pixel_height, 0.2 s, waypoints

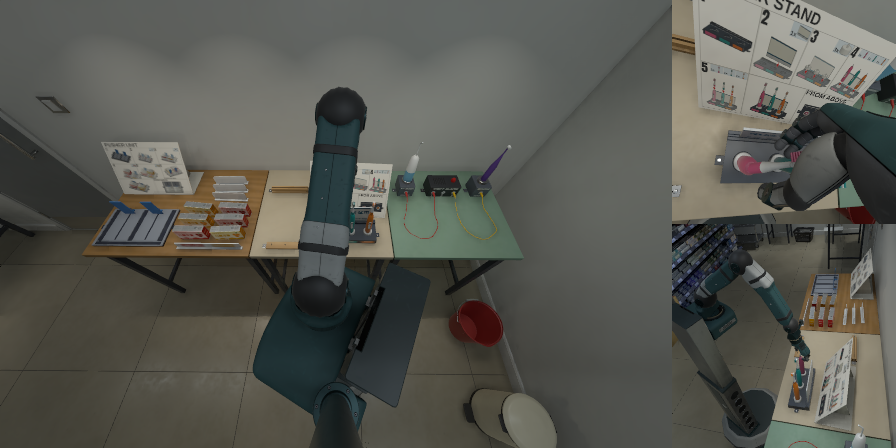R 12 796 612, -33 88 -34, 48 46 75, 43, tips 15 17 124, 24 76 126, 6 76 125. Base. Head -64 57. Camera 1055, 0 84 54, 100 0 0

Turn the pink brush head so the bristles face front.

R337204258500499500499t500501500i500499500m500499500 B500500500
